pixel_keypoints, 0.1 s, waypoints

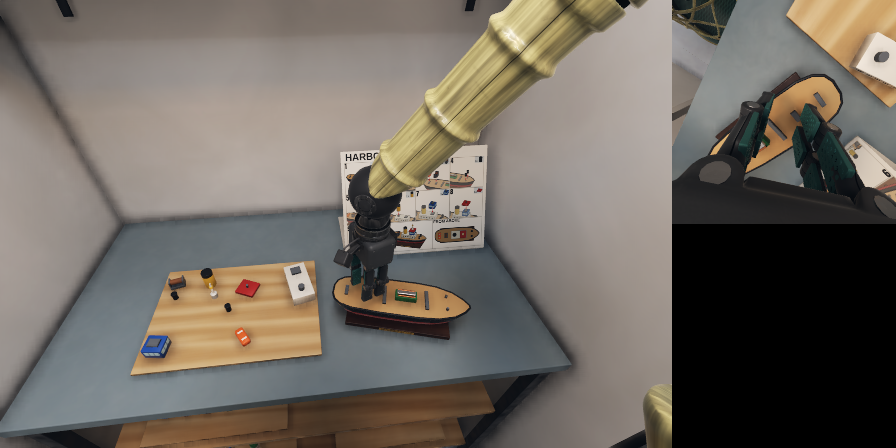R 67 124 648, 1 76 65, -43 -58 69, 34. Camera 660, 0 -76 -65

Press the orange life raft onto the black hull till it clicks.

R522526495528602497512577492
